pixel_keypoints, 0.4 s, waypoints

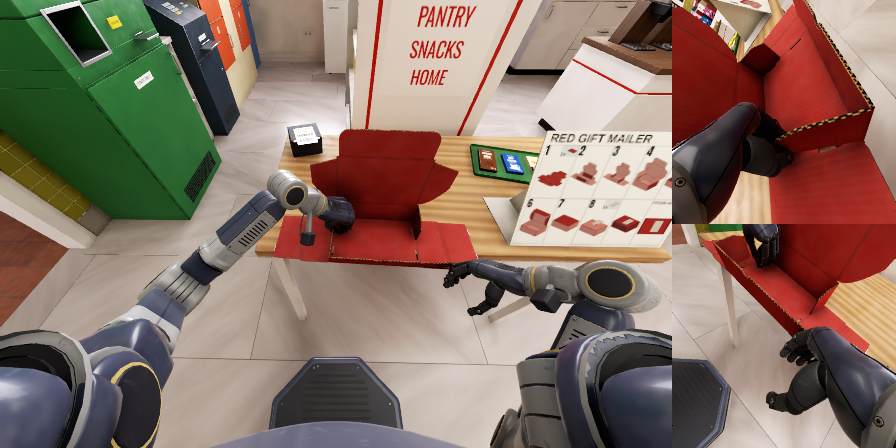R 285 164 511, -28 73 62, -40 -68 61, 55, tips 15 11 124, 21 82 125, 4 82 125, -12 83 122, -27 84 109. L 9 18 654, -2 44 90, -99 14 -9, 0, tips 14 -38 124, 20 -51 124, 4 -51 125, -12 -52 121, -28 -51 109. Base. Head 0 52. Camera 1344, 0 -62 -79

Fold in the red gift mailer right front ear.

R659527516625590540611551530t500500500i500500500r500500500l500500500 L504480514499511511505510511t502487496i500504499m501505498r500500500l500500500 B500500500 E499499
